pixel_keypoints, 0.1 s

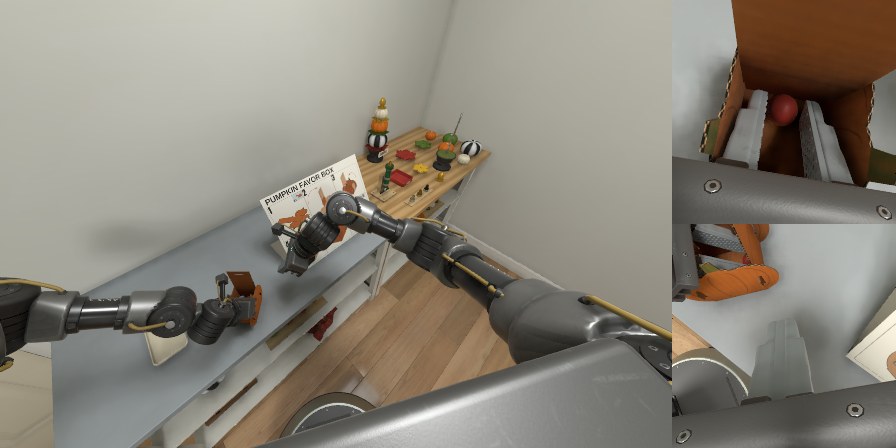R -159 133 666, -59 56 59, 1 -72 69, 0. L -283 242 714, 0 11 99, 100 0 0, 26. Base. Camera 718, 0 -69 -72

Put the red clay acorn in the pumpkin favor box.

R466536500445572495447559505 L393627502420611501403611501 B500500500
